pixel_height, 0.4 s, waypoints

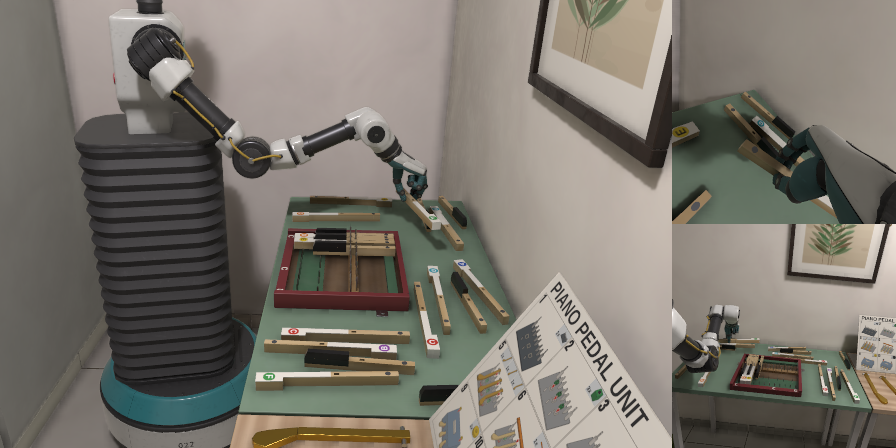R 201 571 1425, 4 100 1, 96 -4 27, 7, tips 15 36 124, 23 58 125, 7 58 125, -10 42 56, -22 42 51. Base. Camera 665, 1 42 91, 100 -2 0

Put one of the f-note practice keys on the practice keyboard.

R396198108501565500493t501514495i499492497m499494497r500500500l500500500 B500500500
